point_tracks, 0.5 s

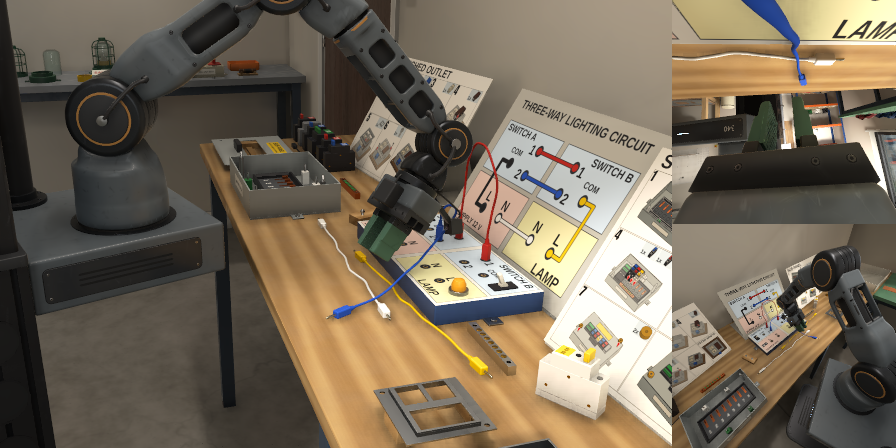R 62 33 1086, -54 84 -2, 52 32 -79, 23. Base. Camera 492, 1 -94 -35
0: (418.3, 179.0, 1.089)
1: (367.8, 240.1, 1.103)
2: (383.6, 249.7, 1.069)
base: (0.000, 0.000, 0.000)

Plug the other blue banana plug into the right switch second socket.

0: (417.7, 197.4, 1.095)
1: (362.7, 253.7, 1.080)
2: (382.5, 262.7, 1.050)
